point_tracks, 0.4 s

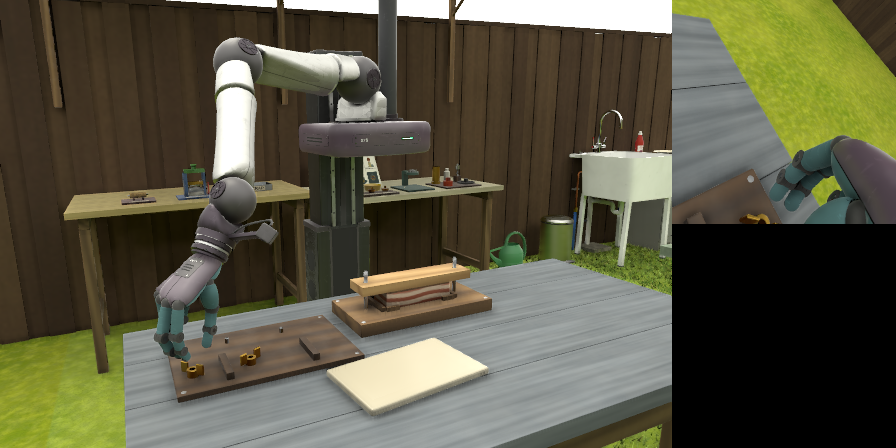R -218 186 759, 2 98 21, -58 19 -79, 31, tips 15 24 125, 24 70 125, 7 70 125, -10 41 66, -21 39 59. Base. Camera 397, -2 -98 -21
0: (186.2, 269.5, 0.733)
1: (206.2, 338.1, 0.779)
2: (179.3, 350.9, 0.738)
3: (0.015, 0.024, 0.125)
4: (0.024, 0.070, 0.125)
5: (0.007, 0.070, 0.125)
6: (-0.010, 0.041, 0.066)
7: (-0.021, 0.039, 0.059)
base: (0.000, 0.000, 0.000)

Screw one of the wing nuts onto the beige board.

0: (185.7, 284.7, 0.736)
1: (205.3, 352.4, 0.781)
2: (179.4, 365.3, 0.742)
3: (0.015, 0.026, 0.125)
4: (0.024, 0.067, 0.125)
5: (0.007, 0.068, 0.125)
6: (-0.010, 0.041, 0.065)
